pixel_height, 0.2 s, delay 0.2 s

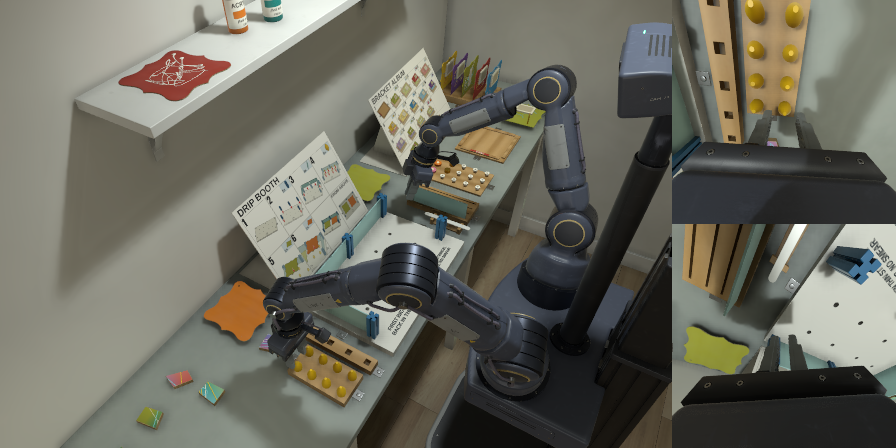R 160 992 1150, -26 97 -2, 8 0 -100, 13. L -159 1046 643, 0 100 0, -55 0 -84, 34. Base. Camera 1097, -4 69 72, 100 6 0

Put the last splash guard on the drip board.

R423188102500534499500 L295355051 B500500500
